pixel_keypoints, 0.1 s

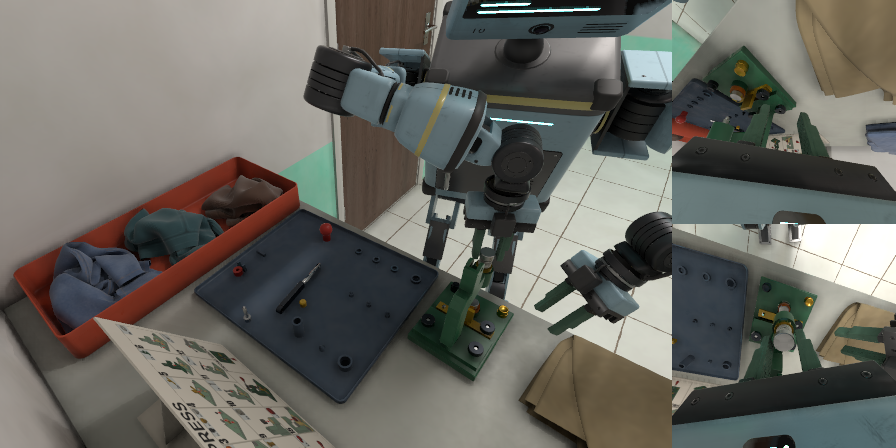R 284 53 696, 5 77 64, 98 8 -17, 32. L 387 168 672, -53 68 51, 7 64 -77, 40. Base. Camera 701, -5 -77 -64

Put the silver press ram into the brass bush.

R665463500632538501667543499 L771577500 B500500500
